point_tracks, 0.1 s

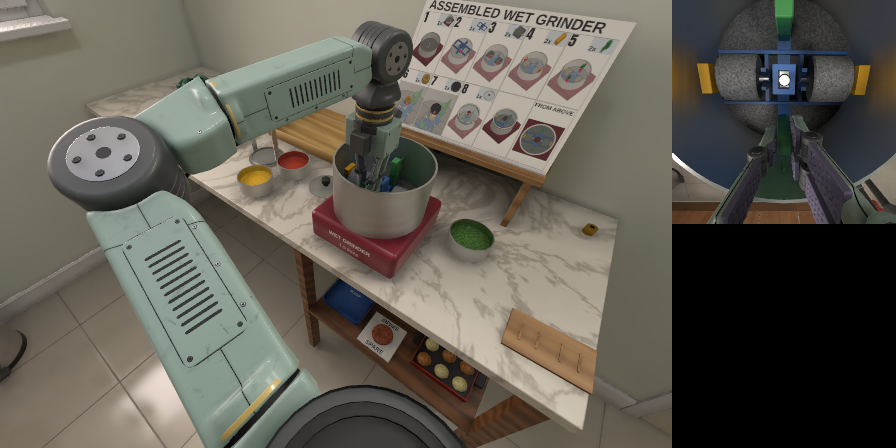R 63 -77 599, 0 69 72, 79 45 -43, 14. Base. Camera 1348, 0 -69 -73
0: (371.4, 131.5, 0.512)
1: (359.2, 182.1, 0.606)
2: (373.0, 188.6, 0.592)
base: (0.000, 0.000, 0.000)

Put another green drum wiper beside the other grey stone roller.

0: (370.7, 137.7, 0.521)
1: (361.5, 187.9, 0.612)
2: (369.6, 191.8, 0.603)
